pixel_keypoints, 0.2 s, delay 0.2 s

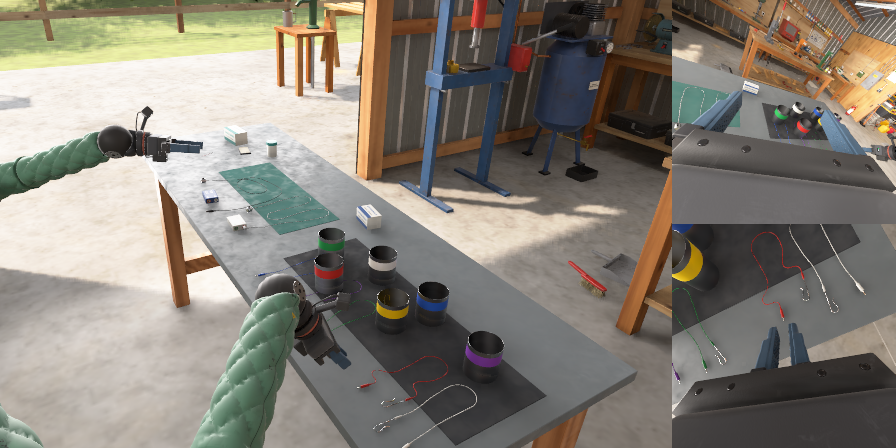R 12 264 1050, 52 64 56, 31 47 -83, 15. L -376 -208 1444, 98 4 19, 18 22 -96, 110. Camera 833, 3 -88 -48

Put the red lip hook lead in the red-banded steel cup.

R493674542520707543528729537 L316379500
